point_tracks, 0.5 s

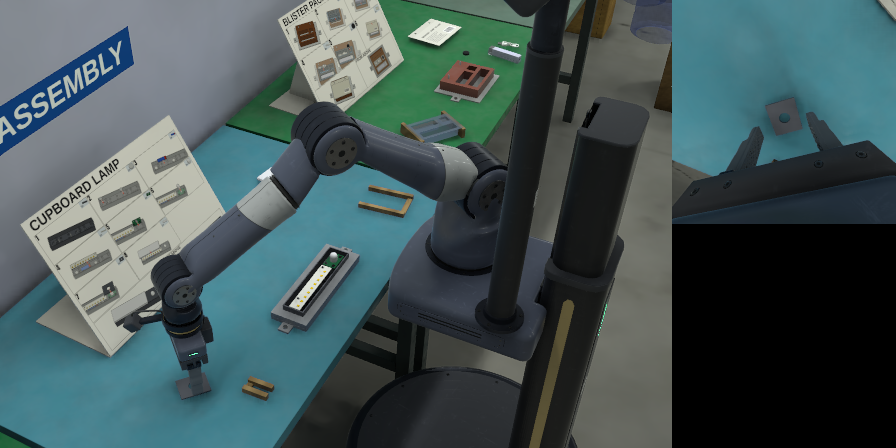R -259 267 1518, 0 78 63, -39 -58 72, 64. Base. Camera 1204, 0 -78 -63
0: (182.9, 324.8, 1.442)
1: (196.8, 388.6, 1.488)
2: (184.4, 355.3, 1.548)
base: (0.000, 0.000, 0.000)

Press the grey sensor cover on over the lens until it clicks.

0: (184.1, 335.4, 1.460)
1: (197.8, 398.1, 1.505)
2: (185.5, 364.8, 1.566)
